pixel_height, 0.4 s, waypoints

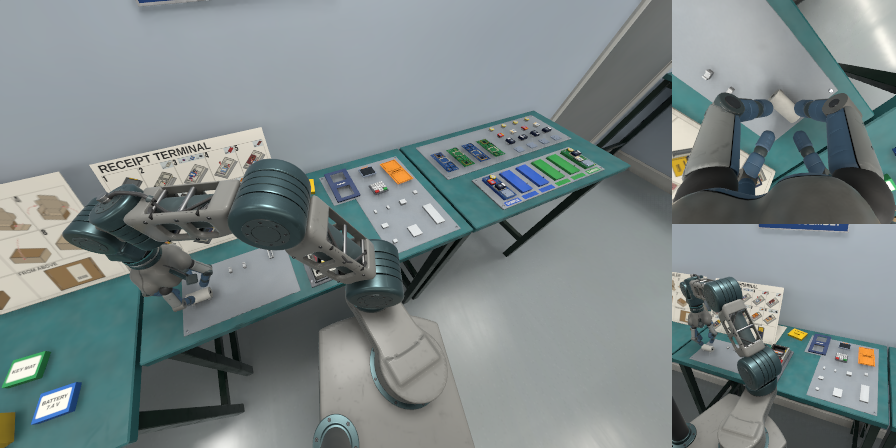R -367 564 219, 0 100 0, -92 0 -39, 46, tips 0 -33 157, 32 0 158, 0 33 157, -32 0 157. Base. Camera 636, 0 81 59, 100 0 0

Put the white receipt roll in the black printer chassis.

R189288064500500500499t500501500i500500500m500499499r500500500 B500500500
